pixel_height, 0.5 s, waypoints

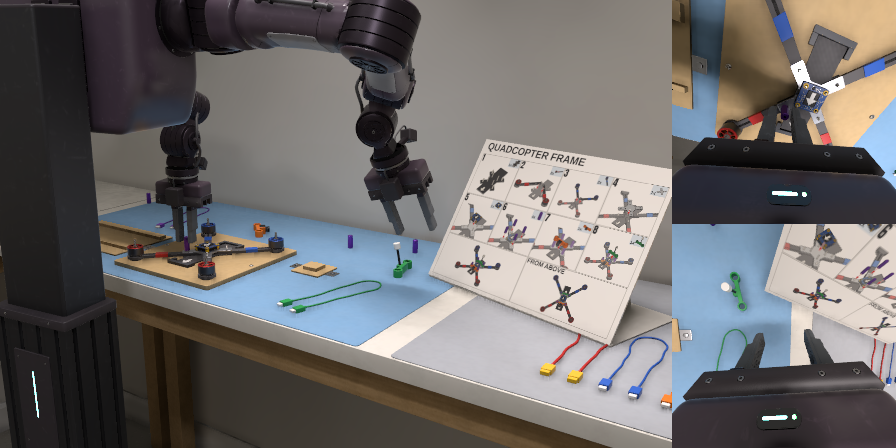R 145 362 1312, 36 92 15, 84 -25 -48, 57. L -325 439 1510, 0 100 0, 93 0 -36, 19. Base. Camera 494, 0 26 96, 100 1 0

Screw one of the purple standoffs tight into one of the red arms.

R414224132500500500500 L185236055501365501500 B501500500
